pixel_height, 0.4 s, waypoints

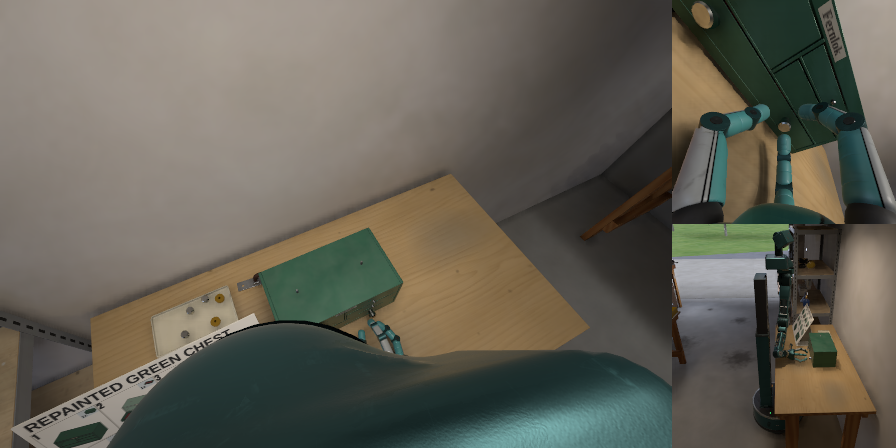R 92 822 203, -42 9 90, 77 -50 41, 40, tips 0 -28 152, 25 14 152, -25 14 152. Base. Head -26 57. Camera 876, 0 84 54, 100 0 0

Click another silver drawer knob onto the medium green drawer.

R413290099469491496501i500500500m500500500 B500500500
